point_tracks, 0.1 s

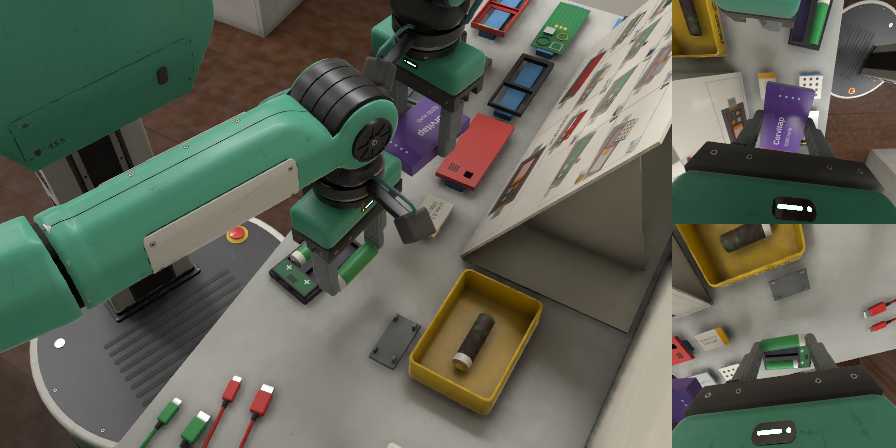R 16 37 784, 6 61 79, -64 63 -44, 64. L 95 -104 827, 5 62 78, -71 -53 46, 59. Camera 704, -5 -61 -79
0: (345.6, 182.7, 0.690)
1: (375.5, 232.6, 0.803)
2: (324.7, 284.9, 0.766)
10: (426.3, 39.0, 0.733)
11: (394.3, 111.5, 0.845)
12: (449.1, 145.1, 0.809)

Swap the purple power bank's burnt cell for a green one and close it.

0: (327.6, 161.0, 0.708)
1: (357.1, 216.4, 0.819)
2: (309.2, 258.2, 0.788)
10: (426.3, 39.3, 0.733)
11: (398.9, 114.5, 0.842)
12: (444.2, 142.3, 0.812)
